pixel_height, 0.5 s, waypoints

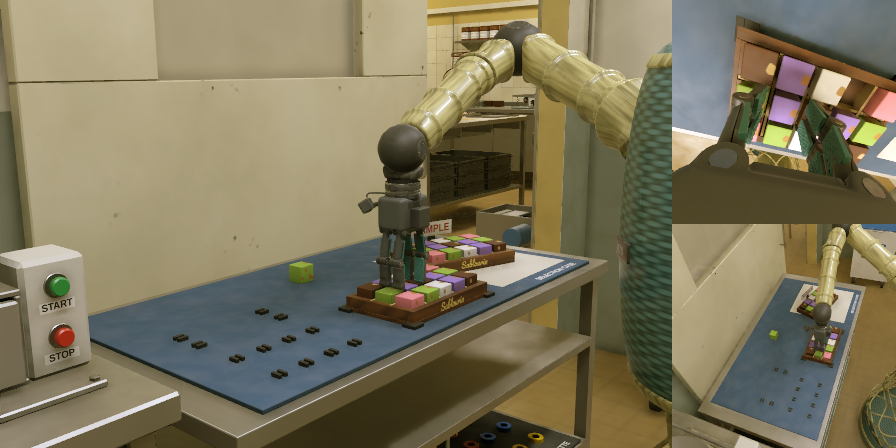R 115 354 1300, 0 100 0, 67 0 74, 52. Camera 427, 0 19 98, 100 2 0

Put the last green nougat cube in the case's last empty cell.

R336248095
